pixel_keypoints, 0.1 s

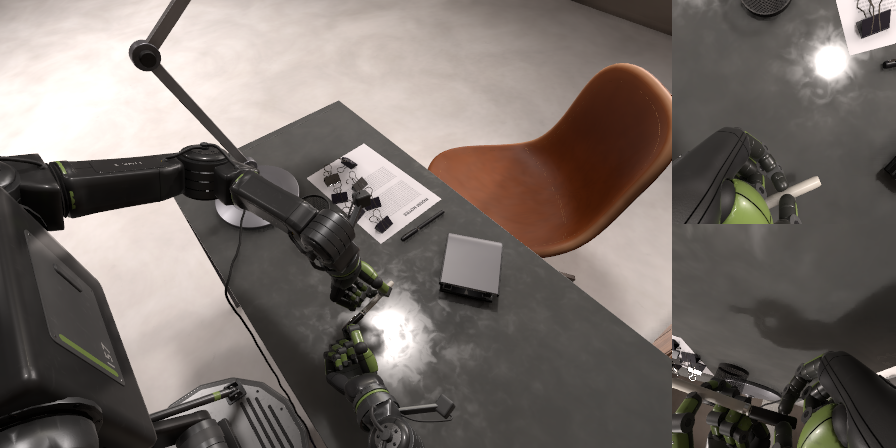R 19 178 719, -27 -88 38, -25 45 86, 1, tips 16 34 107, 20 55 108, 6 45 63, -10 43 56, -22 42 51. L 88 140 759, 74 59 31, 50 -18 -85, 0, tips 20 -35 107, 19 -54 108, 7 -45 63, -10 -43 56, -22 -42 51. Camera 774, -7 -62 -78

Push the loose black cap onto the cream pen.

R531747504513642507511645501t504517491i502484489m500500500r500500500l500500500 L497558498547610498541611498t501483490i504516489m500500500r500500499l501501501
